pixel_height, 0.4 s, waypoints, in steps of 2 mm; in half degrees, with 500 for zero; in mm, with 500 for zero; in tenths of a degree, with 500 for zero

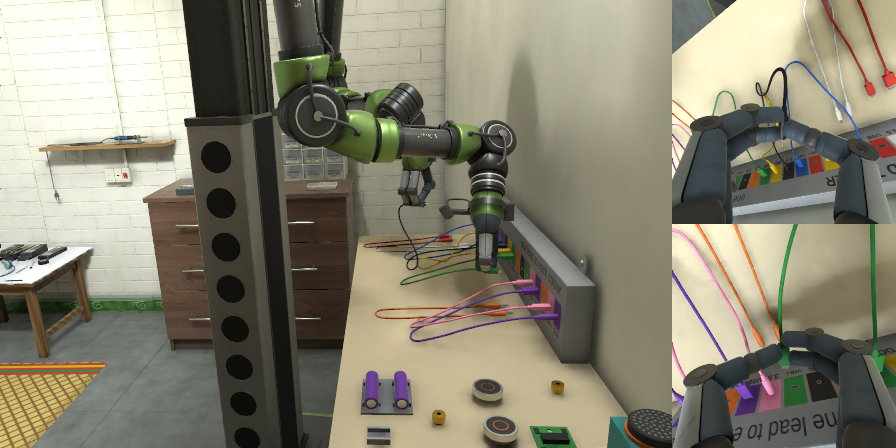R 259 359 899, 1 100 -1, 30 0 95, 2, tips 0 -10 125, 12 6 130, -12 11 130. L 176 292 1151, 1 100 -8, 61 6 79, 0, tips 0 7 125, 12 -9 130, -12 -10 131. Base. Camera 1225, -1 27 96, 100 5 0

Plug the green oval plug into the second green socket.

R495275430495475503498t500516489i500484488m500484489 L422211463504509501500t500483488i500517487m500518488
